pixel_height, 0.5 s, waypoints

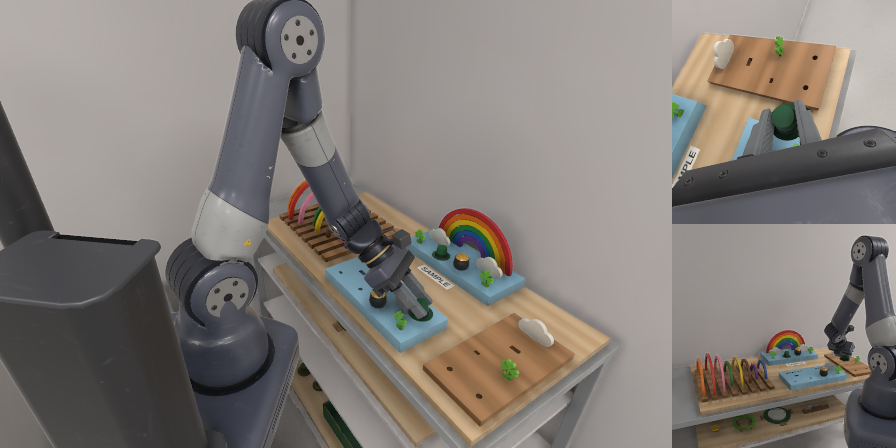R 160 511 586, 64 69 -34, -47 0 -88, 28. Base. Camera 640, -1 49 87, 100 1 0

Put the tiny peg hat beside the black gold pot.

R367267123500473500472
